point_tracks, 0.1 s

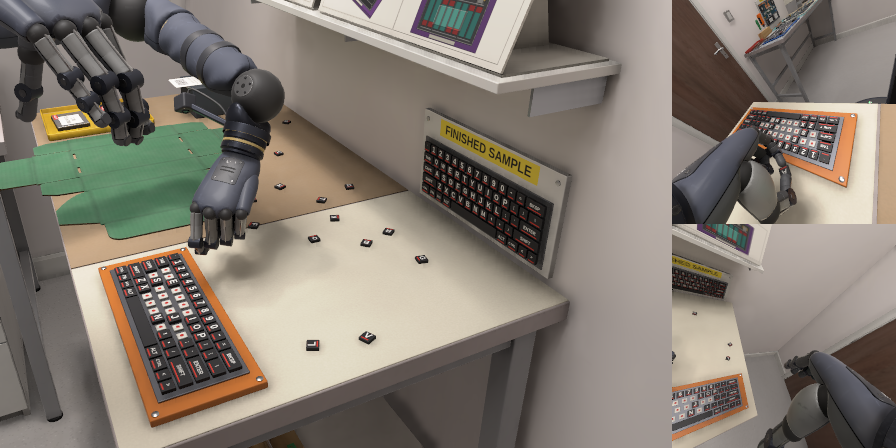R -218 -93 535, 0 88 47, 95 15 -29, 96, tips 15 -12 123, 21 106 124, 4 106 125, -13 107 122, -28 104 102. L -174 35 872, -13 86 50, 26 -46 85, 4, tips 18 -33 107, 19 -59 108, 7 -43 66, -10 -40 59, -21 -40 54. Base. Camera 485, 0 -88 -47
0: (50.2, -36.0, 0.479)
1: (26.0, 107.9, 0.552)
2: (138.3, 122.0, 0.519)
3: (0.015, -0.012, 0.123)
4: (0.021, 0.106, 0.124)
5: (0.004, 0.106, 0.125)
6: (-0.013, 0.107, 0.122)
7: (-0.028, 0.104, 0.102)
10: (213.3, 170.5, 0.812)
11: (214.2, 243.6, 0.882)
12: (207.0, 251.9, 0.862)
13: (0.018, -0.033, 0.107)
14: (0.019, -0.059, 0.108)
15: (0.007, -0.043, 0.066)
16: (-0.010, -0.040, 0.059)
17: (-0.021, -0.040, 0.054)
base: (0.000, 0.000, 0.000)

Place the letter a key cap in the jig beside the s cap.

0: (49.9, -35.9, 0.479)
1: (25.8, 108.1, 0.552)
2: (138.1, 122.1, 0.519)
10: (180.0, 179.4, 0.795)
11: (188.1, 252.4, 0.867)
12: (176.8, 258.4, 0.853)
13: (0.018, -0.035, 0.105)
14: (0.019, -0.054, 0.106)
15: (0.007, -0.043, 0.065)
16: (-0.010, -0.041, 0.058)
17: (-0.021, -0.041, 0.053)
